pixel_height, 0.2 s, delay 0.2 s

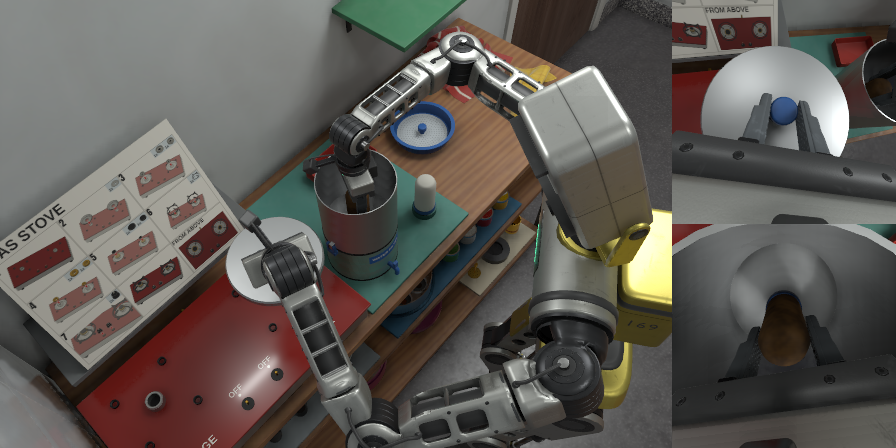R -50 1052 738, 0 100 0, -31 0 95, 49. L -198 918 539, -29 75 60, 90 0 43, 29. Base. Camera 1276, -8 84 54, 100 9 0

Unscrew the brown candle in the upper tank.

R356198225500395500490 L271251359500500500490 B500500500
